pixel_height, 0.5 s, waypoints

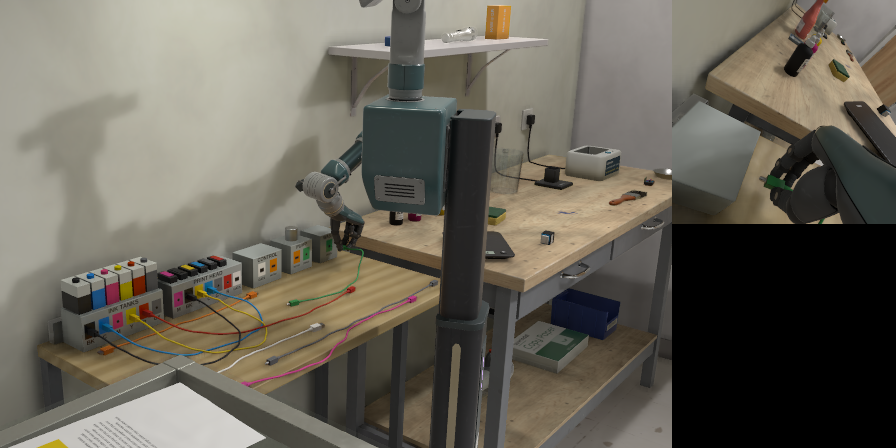R 33 690 2072, -2 100 8, 75 -4 66, 4, tips 14 35 124, 24 55 126, 4 54 125, -10 43 56, -22 42 51. Base. Camera 746, 1 29 96, 100 -2 0

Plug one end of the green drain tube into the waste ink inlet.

R340245053506497506496t504528488i496483493m501487493r500500501l501500500 B500500500
